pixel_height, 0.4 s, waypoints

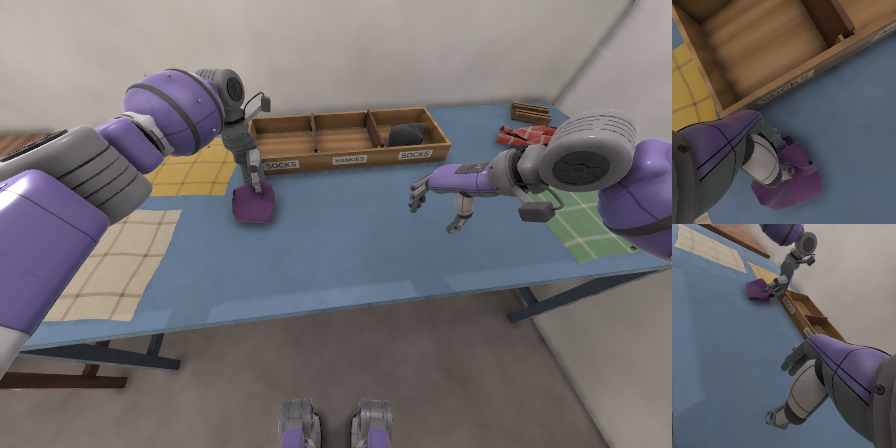R 191 349 272, 0 100 0, -72 0 70, 62, tips 15 8 125, 21 86 125, 4 86 126, -13 86 122. L -195 408 403, 18 67 -72, 16 -74 -65, 8, tips 16 -37 123, 21 -60 125, 4 -60 125, -13 -57 122. Base. Head 0 54. Camera 451, 0 81 59, 100 0 0

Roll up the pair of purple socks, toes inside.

R432215102500500500499t500500500i500500500m500500500r500500500 L257186048505500501521t499512501i500493500m500492500r500490500 B500500500 E500500
